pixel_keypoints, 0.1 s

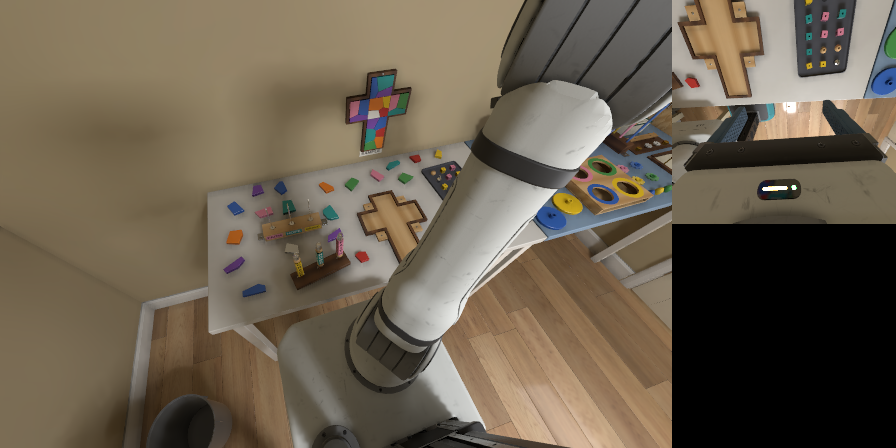R 368 -111 633, 0 57 82, 95 -25 18, 110. Camera 701, 0 -57 -82

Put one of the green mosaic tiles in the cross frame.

R673379529
